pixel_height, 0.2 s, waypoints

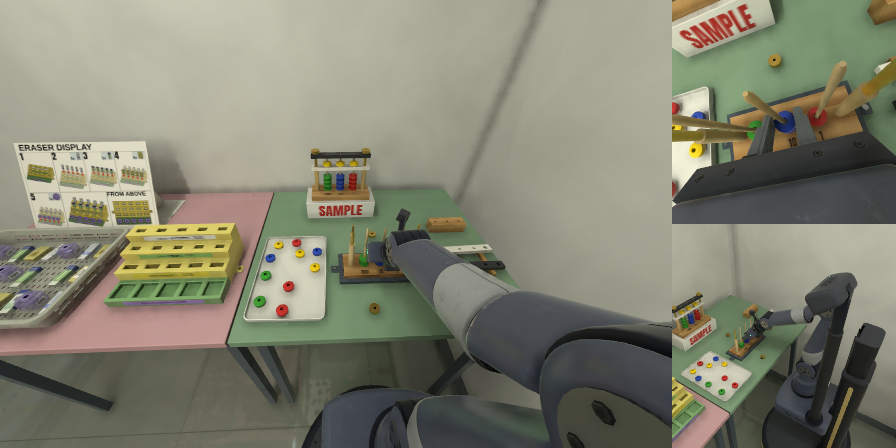R 128 473 427, -3 76 64, 100 0 4, 29. Base. Camera 539, 0 65 76, 100 0 0

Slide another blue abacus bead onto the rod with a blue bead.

R380254058500500500505 B500499500
